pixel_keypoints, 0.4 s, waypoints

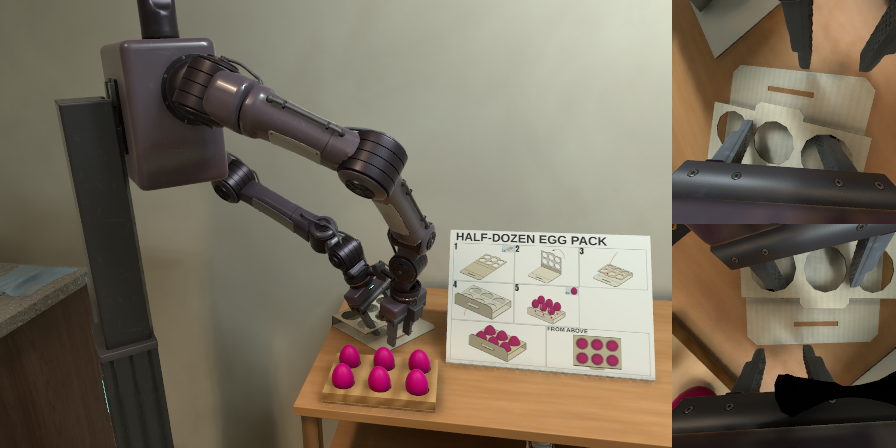R 148 258 1266, -3 84 54, 72 -36 59, 45. L 123 239 1357, 48 82 31, -65 58 -49, 73. Base. Camera 677, -5 -95 -31

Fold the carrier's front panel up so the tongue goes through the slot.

R570609519561687494576670500 L524592502536668502560627504 B500500500
